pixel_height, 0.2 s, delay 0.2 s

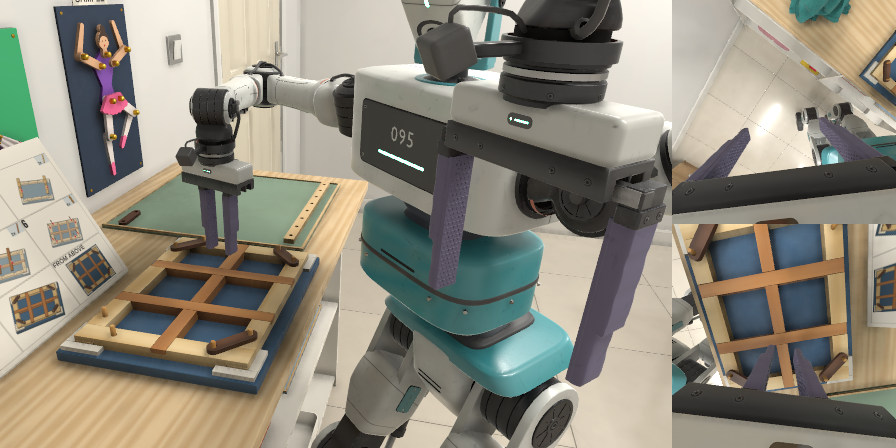R -202 449 884, 0 100 -1, -87 1 49, 36. L 138 224 339, 0 100 0, -53 0 85, 128. Base. Camera 537, 1 41 91, 100 -3 0

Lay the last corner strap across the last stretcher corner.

R222223086501491500500 L504311313500500500500 B500500500
